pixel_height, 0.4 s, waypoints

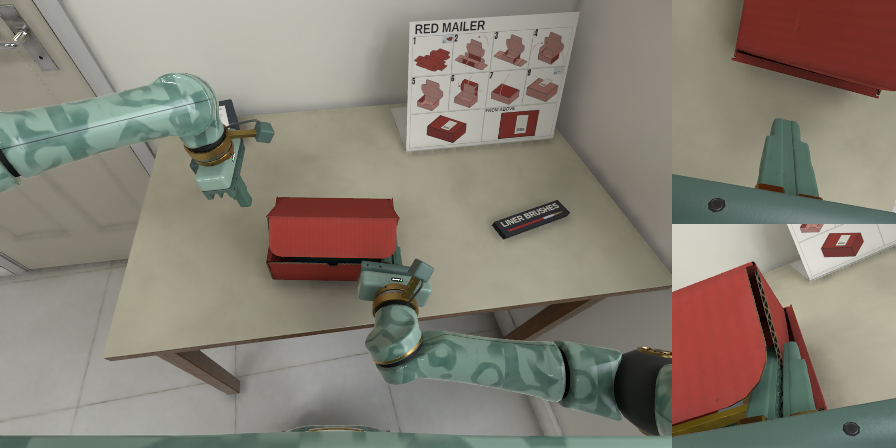R 100 520 322, 7 23 97, 99 9 -9, 2. L -171 476 389, 15 99 2, 1 2 -100, 0. Base. Head 0 55. Camera 619, 0 82 57, 100 0 0

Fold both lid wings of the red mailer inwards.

R389242099501500500498 L266197125497504504503 B500500500 E501500
